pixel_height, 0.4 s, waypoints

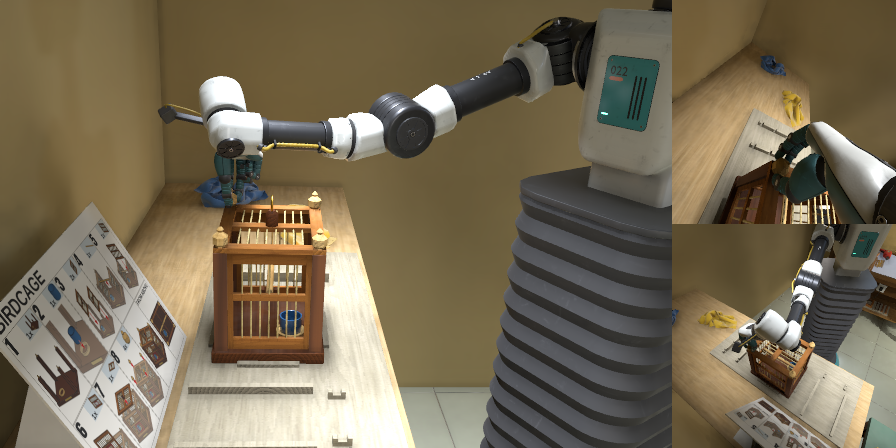R -180 378 1149, -1 100 1, 12 -1 99, 17, tips 14 30 124, 24 62 125, 6 62 125, -10 43 56, -22 42 51. Base. Camera 621, 2 34 94, 100 -5 0

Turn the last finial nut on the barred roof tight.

R229196243500471499507t500496500i500504500m500504500r500500500l501499501 B500500500
